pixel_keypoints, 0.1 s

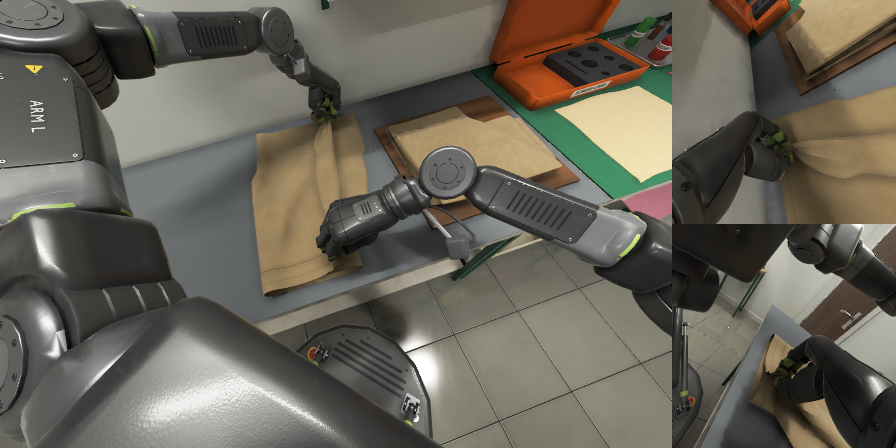R 4 54 444, -28 54 79, -93 6 -37, 0, tips 16 42 123, 21 57 126, 4 56 126, -13 50 122, -28 51 109. L -30 -274 626, -3 54 84, -88 38 -28, 3, tips 16 -42 122, 20 -59 125, 4 -59 124, -13 -55 122, -27 -56 109. Base. Head 29 52. Camera 452, -9 -48 -87

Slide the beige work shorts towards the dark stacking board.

R528487510507541505497543505t501516493i499486495m501494497r500500500l500500500 L490269509487344508491342505t501486494i500511496m500503499r500500500l500500500 B500500500
